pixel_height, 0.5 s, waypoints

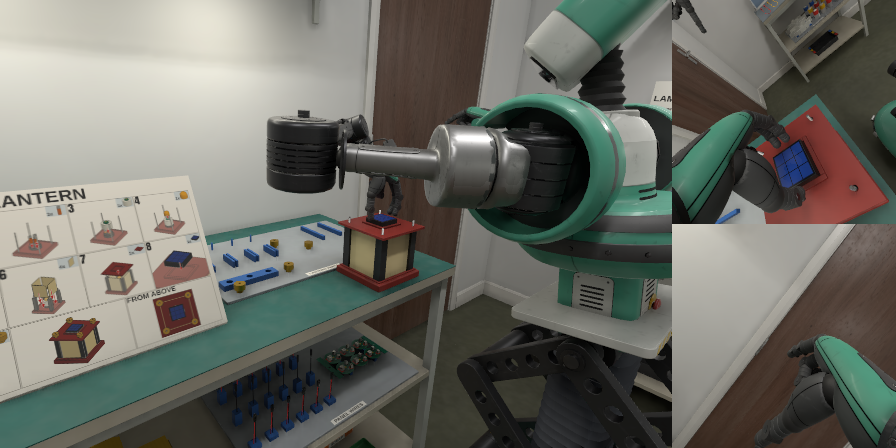R 400 87 1273, -40 76 51, -47 -65 60, 72, tips 16 -12 123, 15 106 123, 6 44 74, -10 40 66, -21 39 59. L 122 250 893, 0 100 1, -76 1 -65, 60, tips 15 -9 124, 24 -84 125, 7 -84 125, -10 -42 58, -22 -41 53. Base. Camera 416, 1 30 95, 100 -4 0

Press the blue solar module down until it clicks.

R457134330500500500499t500501500i500499501m500500500l500500500 L382210170499500499473t500487500i500514500m500515500r500502508l501502507 B500500500
